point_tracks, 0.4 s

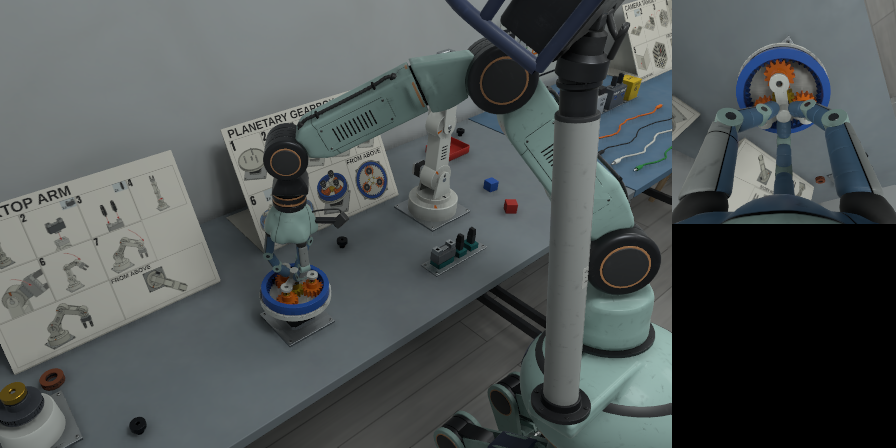R -80 87 1049, 0 82 58, -50 50 -70, 13, tips 0 -15 146, 12 7 146, -12 7 146. Base. Camera 1586, -1 -82 -58
0: (289.7, 216.8, 0.979)
1: (297.7, 264.3, 1.060)
2: (288.1, 273.9, 1.037)
3: (0.000, -0.015, 0.146)
4: (0.012, 0.007, 0.146)
5: (-0.012, 0.007, 0.146)
base: (0.000, 0.000, 0.000)

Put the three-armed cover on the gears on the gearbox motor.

0: (289.6, 222.0, 0.986)
1: (295.8, 270.5, 1.062)
2: (289.8, 276.5, 1.048)
3: (0.000, -0.005, 0.141)
4: (-0.001, -0.002, 0.138)
5: (0.002, 0.000, 0.139)
